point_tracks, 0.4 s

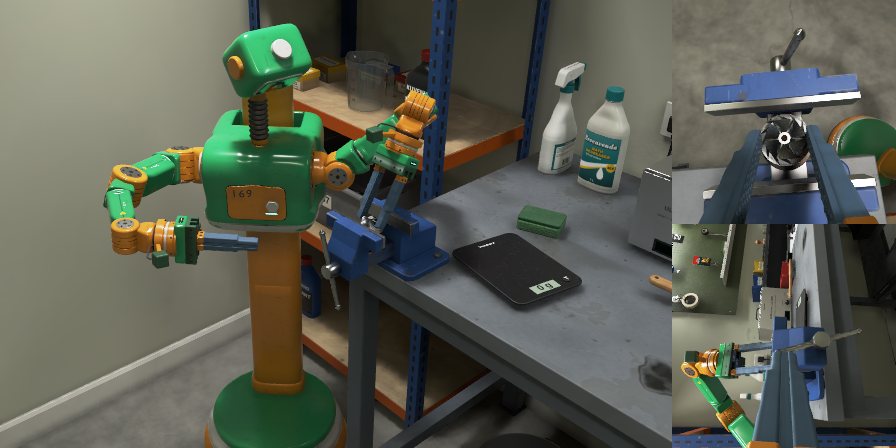R -155 37 1426, 100 7 5, -8 86 51, 0. L 70 -13 1509, -38 91 16, -66 -38 65, 40. Camera 1765, 1 -87 -50
0: (184.8, 239.0, 1.420)
1: (250.7, 238.6, 1.421)
2: (250.5, 247.8, 1.431)
10: (395.2, 159.3, 1.490)
11: (360.5, 210.7, 1.529)
12: (381.8, 222.4, 1.490)

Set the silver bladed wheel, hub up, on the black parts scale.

0: (184.6, 239.0, 1.420)
1: (250.6, 238.6, 1.421)
2: (250.4, 247.8, 1.431)
10: (394.9, 159.1, 1.491)
11: (361.6, 211.2, 1.526)
12: (380.2, 221.5, 1.492)
